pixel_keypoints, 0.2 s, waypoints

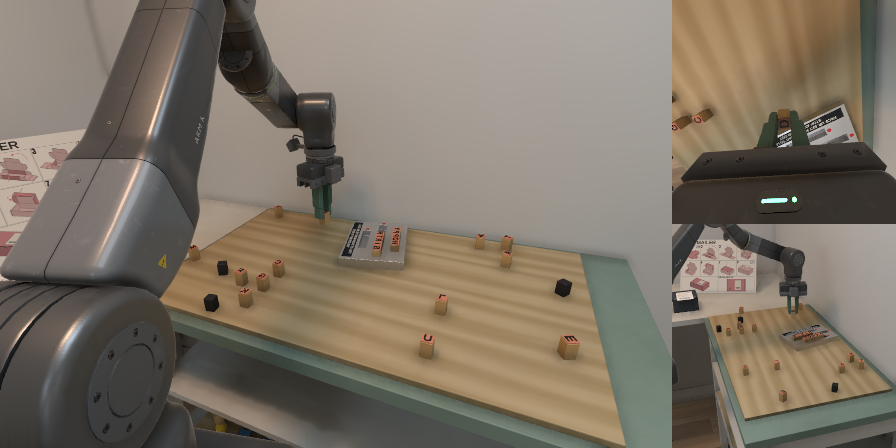R -30 -28 877, 3 91 40, 61 -34 72, 17. Camera 423, -4 -91 -41

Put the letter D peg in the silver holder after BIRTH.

R515403493512481504519478484
